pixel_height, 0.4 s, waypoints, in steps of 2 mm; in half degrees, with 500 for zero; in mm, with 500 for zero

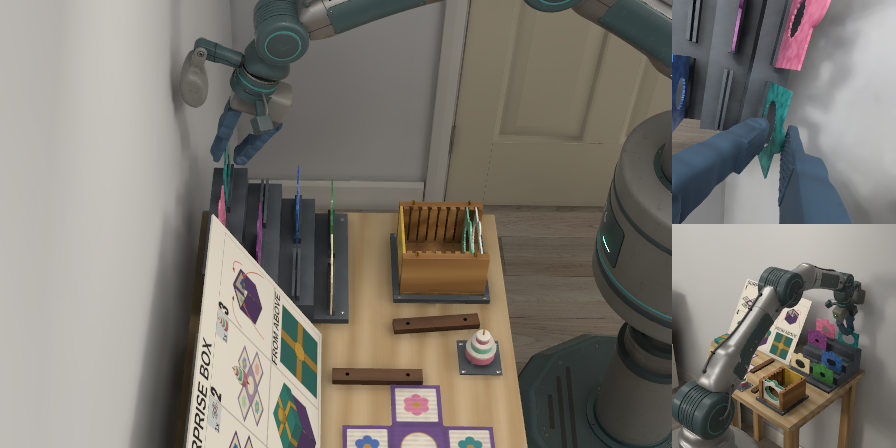R -150 1122 1236, -37 93 0, -93 -37 0, 18. Camera 2122, 2 72 69, 100 -2 0

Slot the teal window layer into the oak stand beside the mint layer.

R221150500500500500482
